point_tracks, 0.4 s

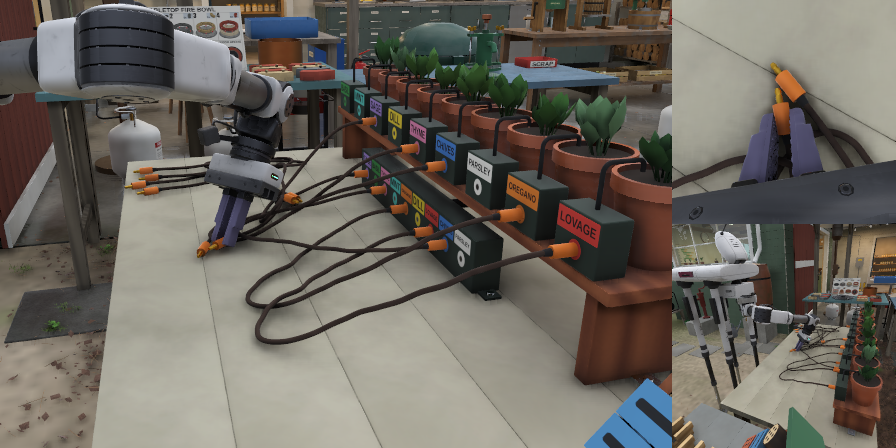R -170 19 984, -29 95 -9, -84 -21 51, 12. Base. Camera 388, 0 -93 -36
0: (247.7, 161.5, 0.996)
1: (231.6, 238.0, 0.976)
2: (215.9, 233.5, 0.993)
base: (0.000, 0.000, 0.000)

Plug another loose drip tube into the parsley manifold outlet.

0: (258.9, 146.3, 0.977)
1: (235.7, 222.4, 0.963)
2: (226.5, 219.2, 0.976)
